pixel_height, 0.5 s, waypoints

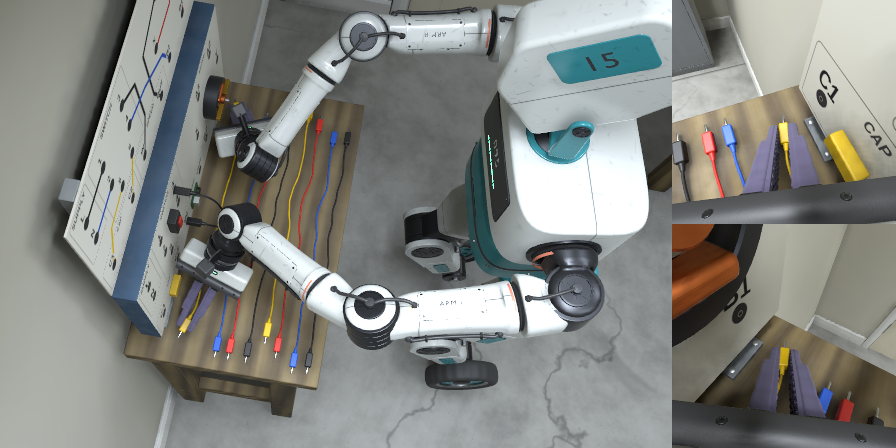R -104 1444 795, -21 61 76, 96 0 26, 12. L -180 1441 330, -40 75 -52, -89 -18 42, 12. Camera 1464, 7 93 35, 100 -7 0

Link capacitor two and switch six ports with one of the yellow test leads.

R250111052497493503494 L187321054501514501494
